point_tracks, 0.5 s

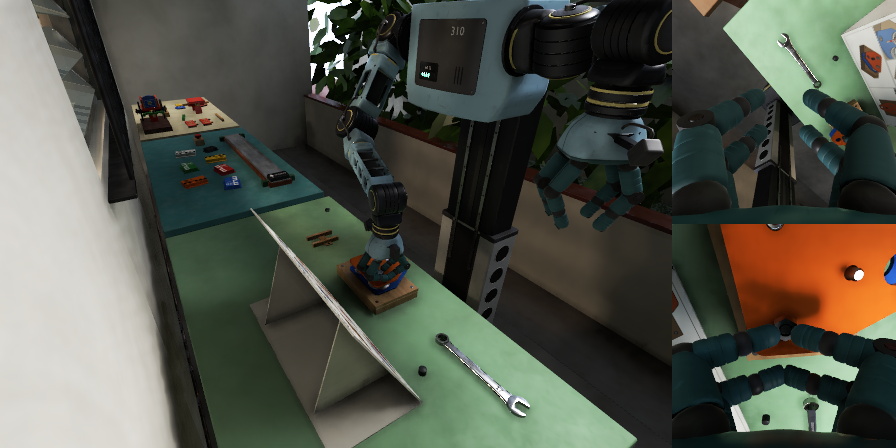R 115 135 868, 3 86 51, 91 -23 34, 7, tips 19 -10 109, 19 13 109, -19 5 107, -19 -5 107. L 327 -14 481, 2 87 50, -99 -6 14, 30, tips 19 23 131, 19 -23 131, -19 -23 131, -19 23 131. Base. Camera 620, -2 -86 -50
0: (384.0, 237.0, 0.808)
1: (377.1, 279.6, 0.864)
2: (386.5, 276.6, 0.873)
3: (0.019, -0.010, 0.109)
4: (0.019, 0.013, 0.109)
5: (-0.019, 0.005, 0.107)
6: (-0.019, -0.005, 0.107)
10: (606.9, 123.8, 0.421)
11: (555.1, 211.5, 0.485)
12: (595.1, 213.4, 0.478)
13: (0.019, 0.023, 0.131)
14: (0.019, -0.023, 0.131)
15: (-0.019, -0.023, 0.131)
16: (-0.019, 0.023, 0.131)
base: (0.000, 0.000, 0.000)

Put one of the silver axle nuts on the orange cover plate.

0: (374.6, 236.6, 0.813)
1: (370.2, 275.9, 0.879)
2: (376.3, 279.5, 0.867)
3: (0.019, -0.002, 0.103)
4: (0.019, -0.001, 0.099)
5: (-0.019, -0.003, 0.100)
6: (-0.019, 0.003, 0.100)
10: (607.2, 124.3, 0.421)
11: (555.4, 212.0, 0.484)
12: (595.2, 213.9, 0.477)
16: (-0.019, 0.022, 0.131)
